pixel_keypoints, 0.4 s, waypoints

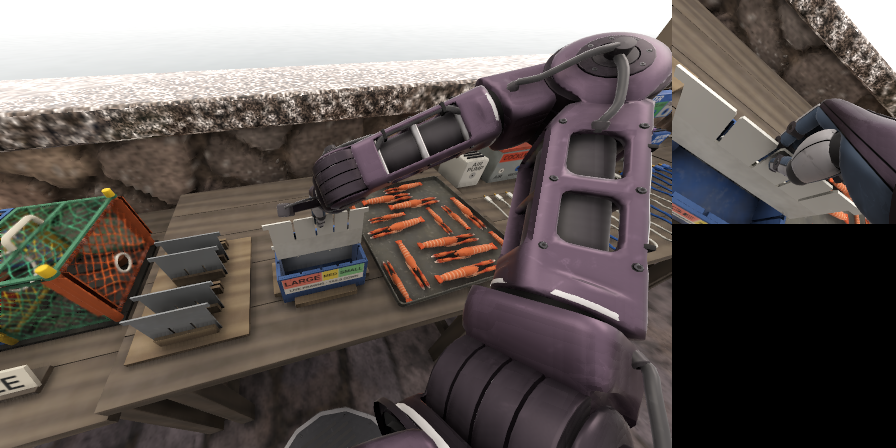R -33 -6 475, -3 68 74, -24 -72 65, 0, tips 13 35 104, 20 44 105, 5 44 104, -8 35 47, -18 34 43. Base. Head -31 44. Camera 529, 0 -72 -69

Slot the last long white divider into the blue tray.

R482431517484504514482494514t507538473i494479487m498482487r500499501l500500500 B500500500
